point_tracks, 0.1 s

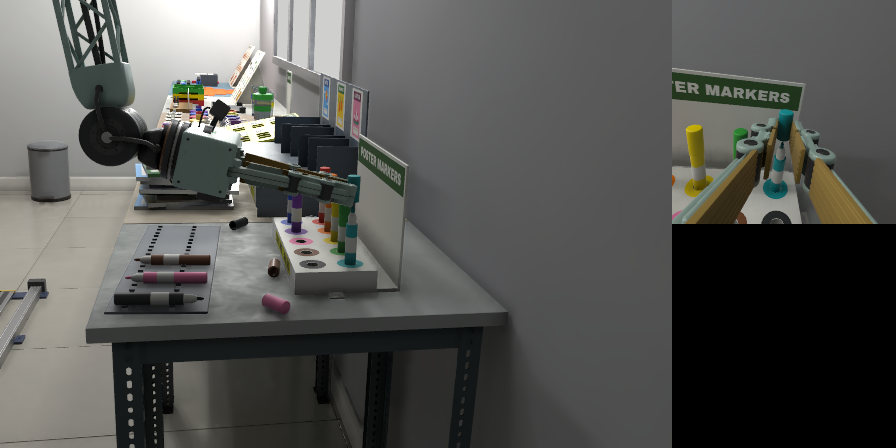R 4 -51 1045, 96 23 16, 9 27 -96, 18. Base. Camera 388, 4 -96 -27
0: (260.9, 170.6, 1.026)
1: (336.6, 186.9, 1.063)
2: (338.9, 192.5, 1.026)
base: (0.000, 0.000, 0.000)

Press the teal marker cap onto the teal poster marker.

0: (261.0, 173.4, 1.026)
1: (337.6, 189.6, 1.054)
2: (338.9, 192.7, 1.035)
